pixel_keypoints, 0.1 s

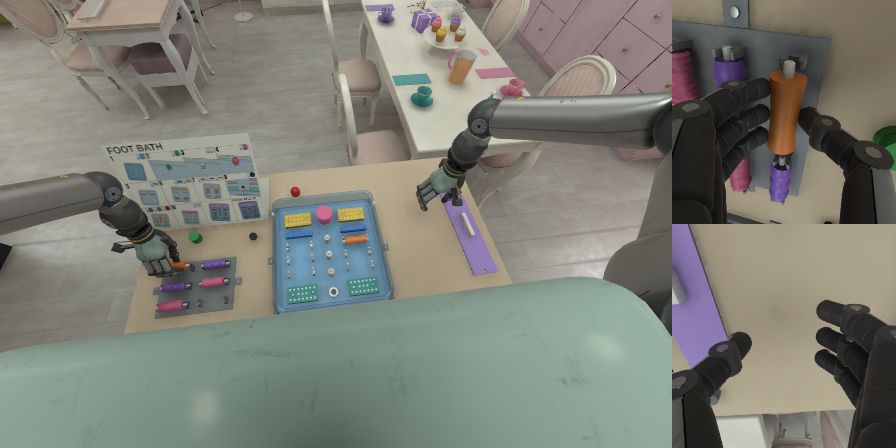R 317 -77 789, -1 47 88, -99 11 -6, 53, tips 0 -36 145, 23 34 147, 0 34 147, -23 34 147. L -503 127 758, 3 65 76, -12 -75 65, 22, tips 0 20 145, 23 -19 147, 0 -19 147, -23 -19 146. Base. Camera 782, 0 -47 -88

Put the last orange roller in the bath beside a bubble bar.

R612428500606461499587465500t500500500i500500500m500500500r500500500 L311520470336550468334562480t500489496i500506498m500507498r500506498 B500500500
